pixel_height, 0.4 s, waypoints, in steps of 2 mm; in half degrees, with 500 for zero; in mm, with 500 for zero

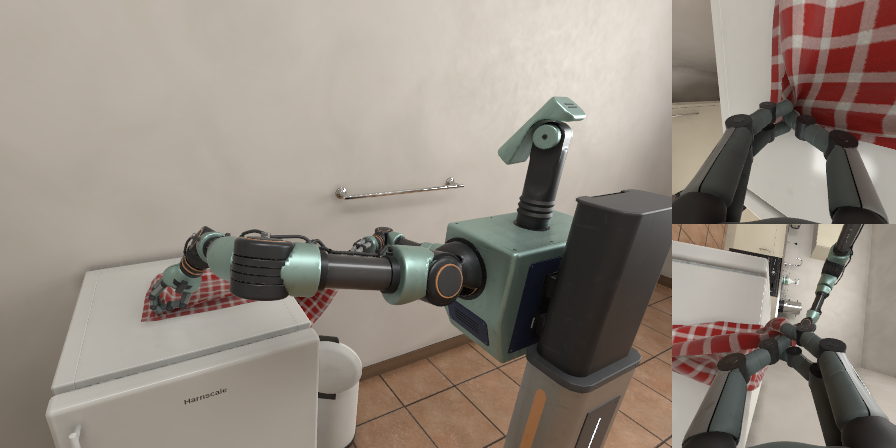R 70 516 1061, -55 -3 -83, 19 -98 -9, 0, tips 0 -2 143, 12 4 148, -12 -8 142. L -427 539 788, -63 78 6, 75 59 30, 0, tips 0 9 144, 12 1 146, -12 1 143. Camera 1419, 1 35 94, 100 -4 0

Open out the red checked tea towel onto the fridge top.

R351258450497500502501t500525482i500472482m500485490 L159309437500500499500t500471482i500524484m500518489
